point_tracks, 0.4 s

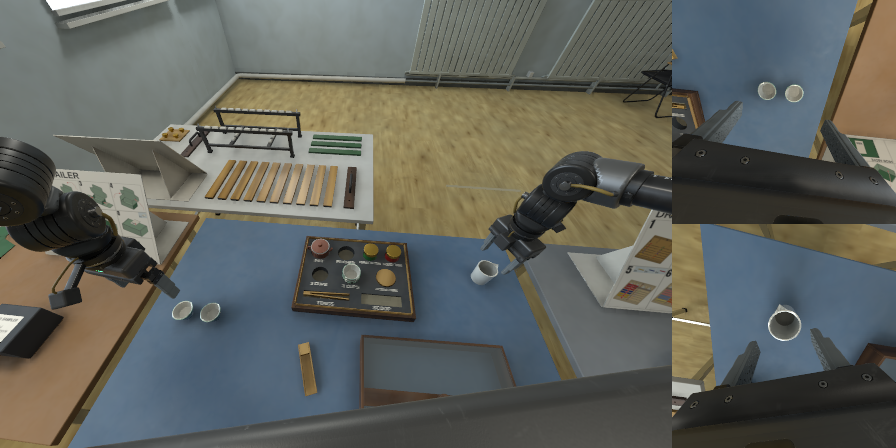R 448 96 676, 0 64 76, 33 72 -61, 71. L -396 130 506, 0 65 76, -98 -15 13, 110. Base. Camera 693, 0 -65 -76
0: (520.3, 230.5, 0.584)
1: (483.5, 244.4, 0.704)
2: (507.3, 270.9, 0.648)
10: (104.5, 253.7, 0.415)
11: (119.7, 279.5, 0.515)
12: (173.9, 291.2, 0.497)
base: (0.000, 0.000, 0.000)

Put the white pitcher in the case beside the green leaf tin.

0: (518.7, 235.6, 0.597)
1: (483.4, 248.2, 0.717)
2: (505.4, 274.9, 0.661)
10: (104.6, 253.6, 0.415)
11: (119.8, 279.4, 0.515)
12: (173.9, 291.0, 0.498)
